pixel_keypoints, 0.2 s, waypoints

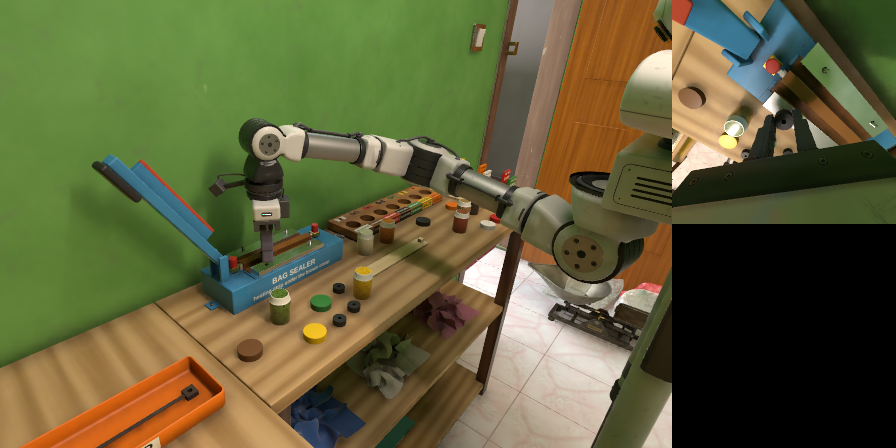R -136 55 815, -3 90 44, -22 -43 87, 24. Base. Camera 495, 4 -91 -42

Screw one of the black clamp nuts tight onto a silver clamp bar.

R428459503431549509430537498
